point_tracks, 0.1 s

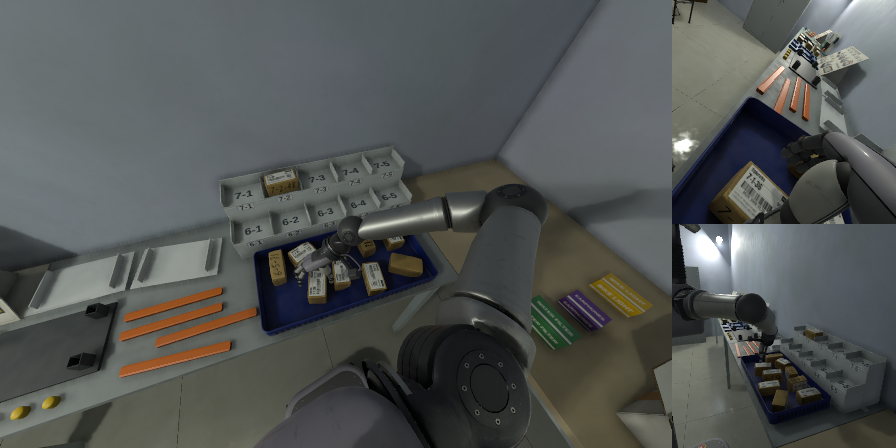R -55 159 623, 1 74 67, -100 5 -3, 72, tips 13 -3 105, 18 81 105, 3 81 105, -10 82 102. Base. Head -29 52. Camera 687, 0 -62 -79
0: (311.5, 251.8, 0.542)
1: (331.6, 279.2, 0.624)
2: (298.5, 280.9, 0.621)
3: (0.013, -0.003, 0.105)
4: (0.018, 0.081, 0.105)
5: (0.003, 0.081, 0.105)
6: (-0.010, 0.082, 0.102)
base: (0.000, 0.000, 0.000)
head: (-0.507, 0.907)

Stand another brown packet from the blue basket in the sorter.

0: (312.1, 253.6, 0.558)
1: (331.6, 280.0, 0.640)
2: (299.3, 281.8, 0.637)
4: (0.018, 0.082, 0.105)
5: (0.003, 0.082, 0.105)
